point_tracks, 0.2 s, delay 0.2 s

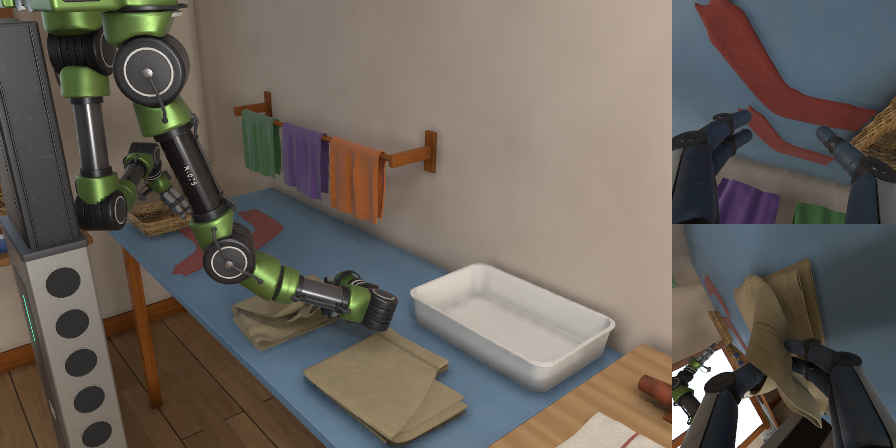R -25 194 1491, -45 34 83, 21 94 -26, 0, tips 0 -8 142, 12 9 144, -12 9 144. L -503 -42 1911, 46 77 45, -58 -12 80, 70, tips 0 44 145, 12 -43 147, -12 -43 147. Base. Camera 811, -3 -93 -38
0: (347.4, 288.5, 1.392)
1: (324.3, 296.3, 1.494)
2: (326.0, 304.1, 1.489)
3: (0.000, -0.008, 0.142)
4: (0.012, 0.009, 0.144)
5: (-0.012, 0.009, 0.144)
10: (156.4, 180.1, 1.857)
11: (173.5, 208.5, 1.947)
12: (183.9, 211.3, 1.874)
13: (0.000, 0.044, 0.145)
14: (0.012, -0.043, 0.147)
15: (-0.012, -0.043, 0.147)
base: (0.000, 0.000, 0.000)

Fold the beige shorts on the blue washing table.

0: (350.4, 297.2, 1.391)
1: (326.6, 304.0, 1.492)
2: (328.5, 311.8, 1.488)
3: (0.000, 0.011, 0.130)
4: (0.012, -0.006, 0.136)
5: (-0.012, -0.007, 0.137)
10: (156.4, 180.1, 1.857)
11: (173.4, 208.5, 1.947)
12: (183.9, 211.4, 1.874)
14: (0.012, -0.044, 0.147)
15: (-0.012, -0.042, 0.147)
